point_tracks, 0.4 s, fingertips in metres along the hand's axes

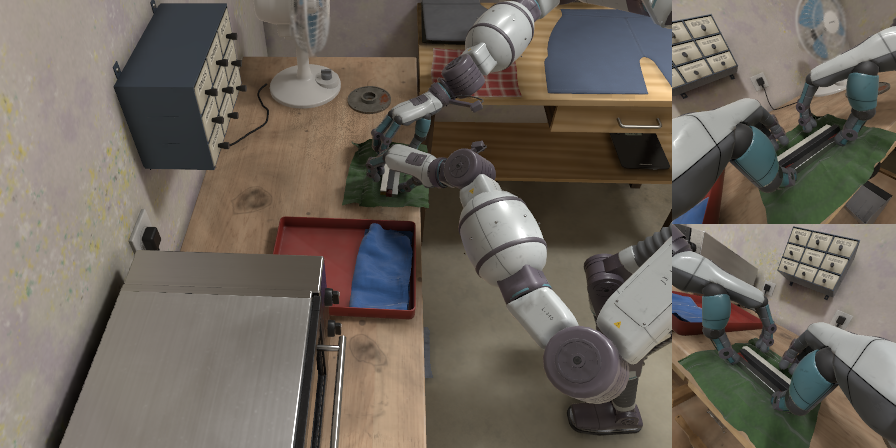R 149 -178 1510, -31 83 47, -89 -8 -44, 44, tips 22 25 154, 30 90 155, 6 90 155. L 134 -108 1444, -25 35 90, 84 53 3, 44, tips 22 -26 153, 30 -90 154, 6 -90 154. Base. Camera 1855, -4 -67 -74
0: (411.5, 109.0, 1.454)
1: (404.8, 154.4, 1.524)
2: (383.1, 150.9, 1.496)
3 thumb: (0.022, 0.025, 0.154)
4 index: (0.030, 0.090, 0.155)
5 middle: (0.006, 0.090, 0.155)
10: (408.4, 155.8, 1.335)
11: (401.7, 185.2, 1.444)
12: (379.4, 171.0, 1.443)
13 thumb: (0.022, -0.026, 0.153)
14 index: (0.030, -0.090, 0.154)
15 middle: (0.006, -0.090, 0.154)
base: (0.000, 0.000, 0.000)

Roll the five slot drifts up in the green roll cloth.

0: (410.9, 109.5, 1.455)
1: (404.4, 154.9, 1.526)
2: (382.5, 151.5, 1.497)
3 thumb: (0.021, 0.025, 0.153)
10: (407.8, 156.3, 1.336)
11: (401.2, 185.6, 1.446)
12: (379.1, 171.3, 1.444)
13 thumb: (0.021, -0.026, 0.154)
